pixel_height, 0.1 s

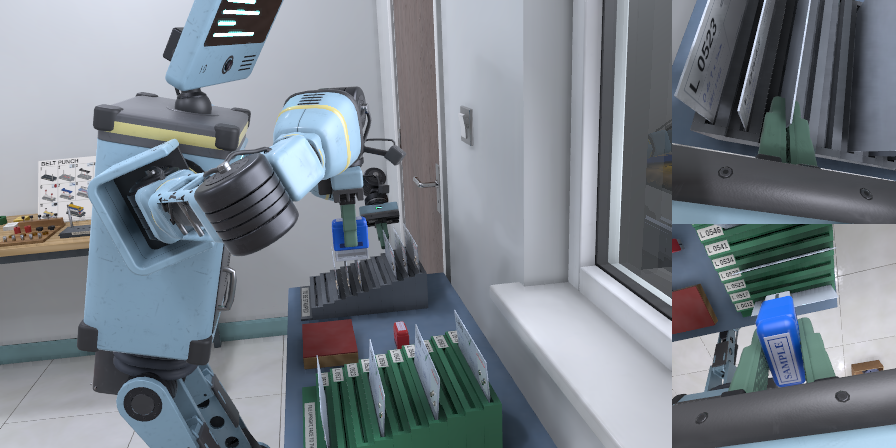R -3 312 1012, 0 100 2, 6 2 -100, 26. L 92 564 1725, 8 71 -70, -100 5 -6, 0. Base. Camera 681, -2 27 96, 100 8 0

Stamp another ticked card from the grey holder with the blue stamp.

R349235370500500500474 L384242121500500500500 B500500500
